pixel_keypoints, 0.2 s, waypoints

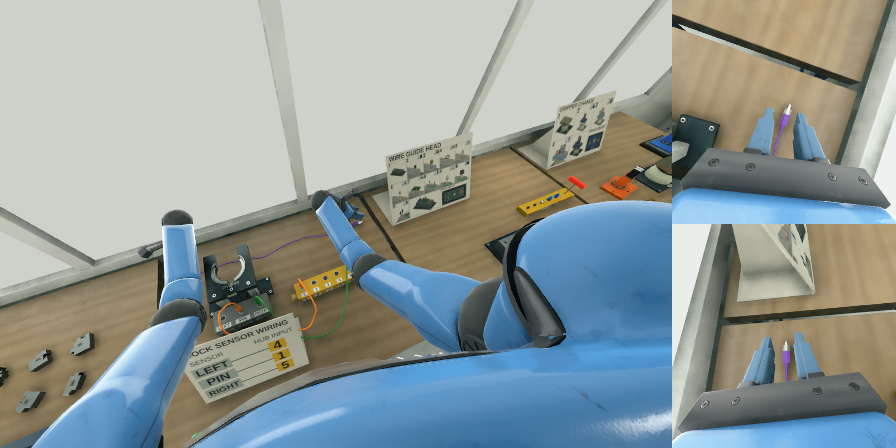R 90 -45 970, 62 14 77, 48 71 -51, 30. L -540 153 828, -36 71 61, -51 -69 50, 30. Base. Camera 1697, 0 -59 -81

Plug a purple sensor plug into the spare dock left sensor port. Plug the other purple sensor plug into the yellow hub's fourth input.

R503479515518480514524493514 L347534517346559516349575516 B500500500
